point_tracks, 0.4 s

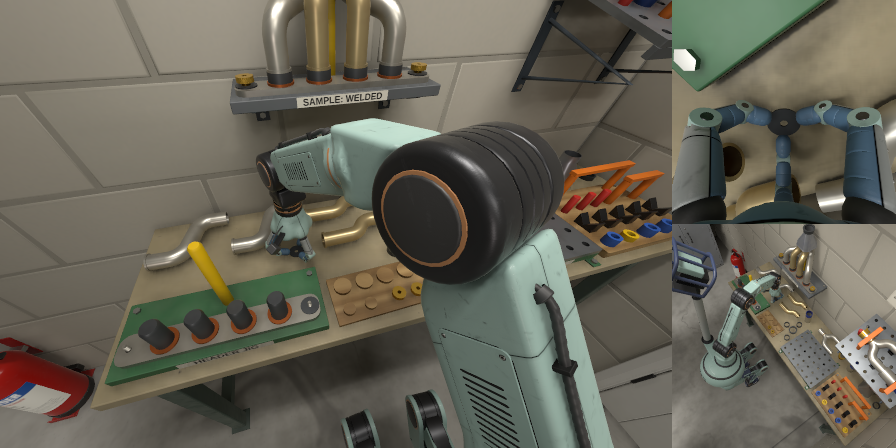R -103 73 638, 0 71 70, -70 -51 51, 31, tips 0 -24 132, 20 11 132, -21 11 132. Base. Head -14 45. Camera 1259, 0 -71 -70
0: (289.7, 217.5, 0.554)
1: (301.6, 256.5, 0.625)
2: (289.6, 245.5, 0.651)
3: (0.000, -0.024, 0.132)
4: (0.020, 0.011, 0.132)
5: (-0.021, 0.011, 0.132)
base: (0.000, 0.000, 0.000)
head: (-0.251, 0.779)

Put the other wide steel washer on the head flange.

0: (289.1, 213.7, 0.545)
1: (299.4, 251.9, 0.621)
2: (290.9, 244.2, 0.639)
3: (0.000, -0.020, 0.131)
4: (0.015, 0.009, 0.129)
5: (-0.015, 0.008, 0.129)
